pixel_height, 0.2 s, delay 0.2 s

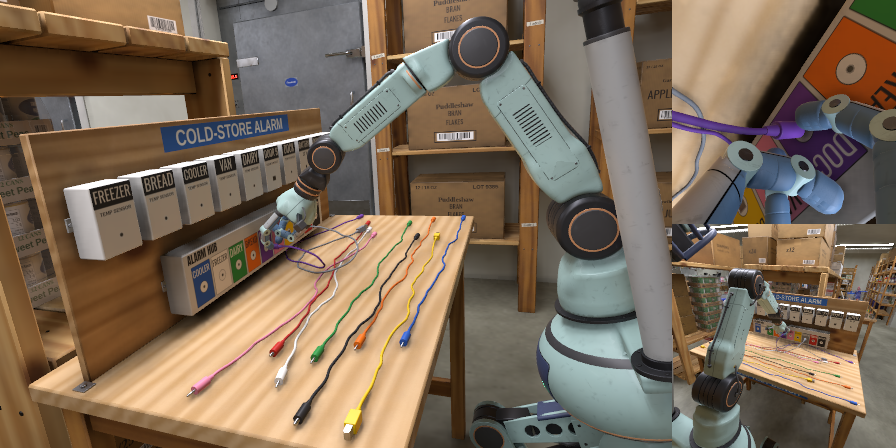R -165 300 984, -55 81 19, -77 -58 26, 32, tips 0 28 102, 22 5 139, -21 4 139. Base. Camera 371, -2 26 97, 100 8 0

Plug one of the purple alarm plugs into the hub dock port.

R275244071500500500501t500500500i499505507m501506507 B500500500
